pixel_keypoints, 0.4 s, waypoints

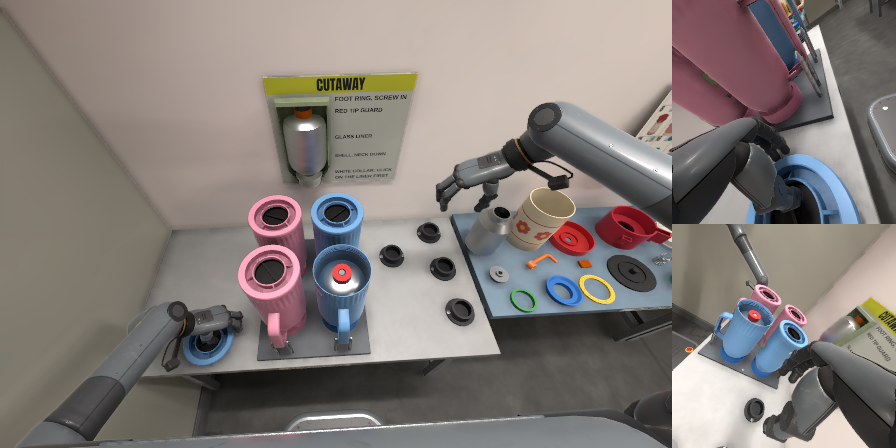R 287 -44 654, 0 61 79, -99 -12 9, 60, tips 17 8 124, 27 85 125, 6 85 125, -13 40 67. L -315 311 817, 0 61 79, -83 44 -34, 48, tips 17 -15 124, 27 -79 125, 6 -80 124, -13 -40 67. Base. Camera 870, 0 -61 -79

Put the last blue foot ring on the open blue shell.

R645409500643473500604467501t500500500i500500500m500500500r500500500 L375639500380669503399653497t500492500i500508500m500508500r500500499 B500500500
